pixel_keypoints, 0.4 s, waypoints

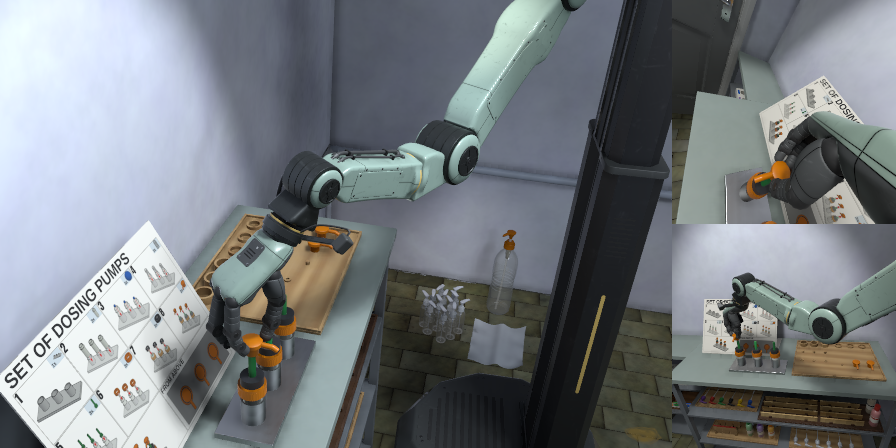R -130 175 1087, -3 86 50, -82 27 -50, 26, tips 20 32 148, 31 76 150, 8 78 149, -13 52 68. Camera 883, 4 -87 -50

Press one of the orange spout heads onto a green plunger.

R410580507424669503406681510t502515496i499492498m500494498r500499500
